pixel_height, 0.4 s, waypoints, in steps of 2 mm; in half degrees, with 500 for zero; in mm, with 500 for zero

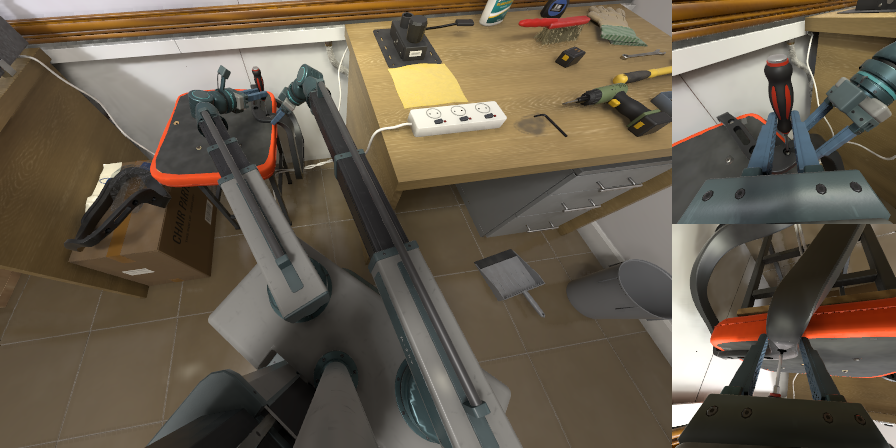R -233 619 786, -63 74 21, -27 4 -96, 47. L -270 526 796, 50 35 79, 85 -1 -53, 20. Camera 1211, 0 89 45, 100 0 0

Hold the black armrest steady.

R276116296500502500491 L260092342501561501480
